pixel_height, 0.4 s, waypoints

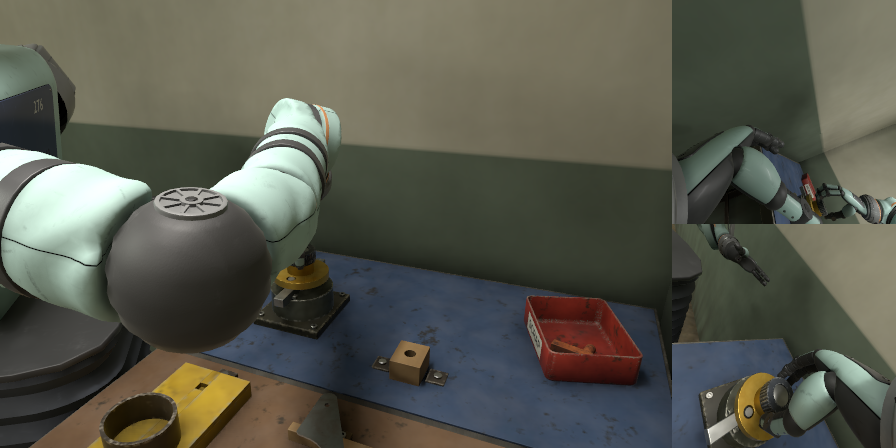R -57 297 645, 0 100 -1, -5 1 100, 44, tips 12 12 104, 20 68 105, 5 69 105. L -297 290 846, 68 -31 -67, -73 -24 -63, 81, tips 13 10 103, 18 -89 104, 3 -90 105. Camera 394, -1 37 93, 100 3 0

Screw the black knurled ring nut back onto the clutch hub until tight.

R299250098501401500490t501505500i500495500m501495500 L167201104500500500500t500500500i500500500m500500500
